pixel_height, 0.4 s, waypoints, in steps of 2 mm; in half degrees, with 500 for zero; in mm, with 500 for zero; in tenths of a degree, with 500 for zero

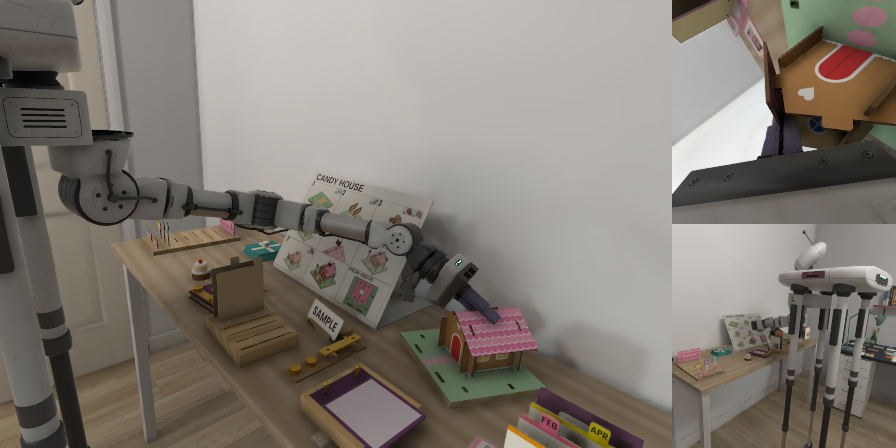R 304 372 665, 68 49 -55, -14 82 56, 3. Base. Camera 1301, 1 29 96, 100 -4 0

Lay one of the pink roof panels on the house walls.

R488318463500500500497
